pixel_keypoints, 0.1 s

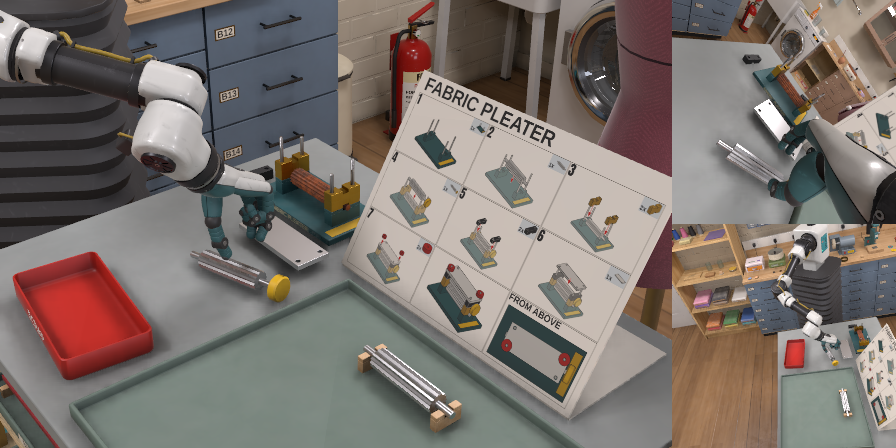R -132 23 1344, 12 89 44, 60 -42 68, 45, tips 15 17 124, 24 77 125, 6 77 125, -10 40 66, -22 40 58. Base. Camera 786, 0 -85 -52

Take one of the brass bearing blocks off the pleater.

R410362504400500500445463509t500488500i500513500m500512500r500500500l501500501 B500500500
